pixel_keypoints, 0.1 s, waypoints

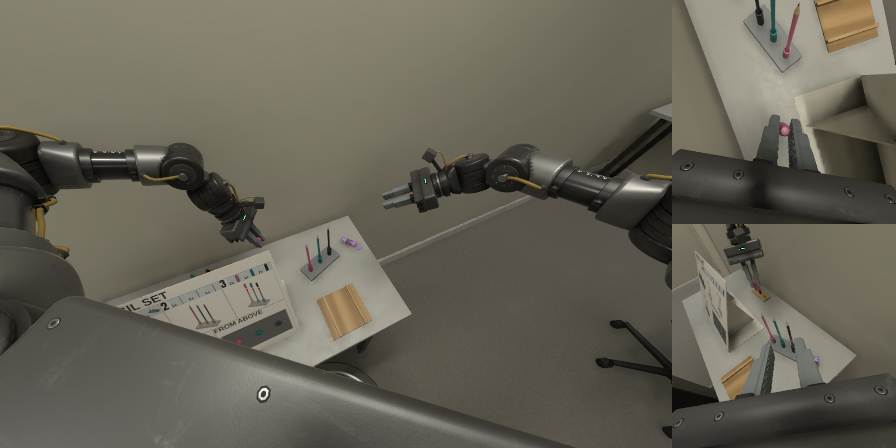R 142 -65 617, -85 25 46, 10 -79 61, 26. L -235 51 684, 31 61 72, -10 78 -62, 12. Base. Head 14 52. Camera 771, 0 -62 -78

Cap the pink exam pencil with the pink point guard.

R596443503551474501550456501 L438462475454515459458509447 B500500500 E496500
